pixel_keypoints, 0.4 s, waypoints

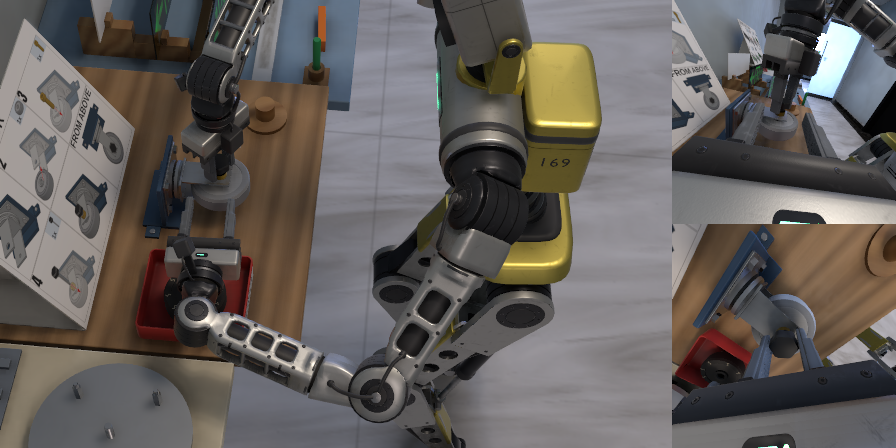R -193 -97 1855, -3 57 82, 61 -64 47, 34. L -199 -27 1770, 4 -82 57, 100 5 0, 54. Base. Camera 1576, 3 -58 -82

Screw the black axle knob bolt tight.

R379341500362416504404408496 L366569500 B500500500
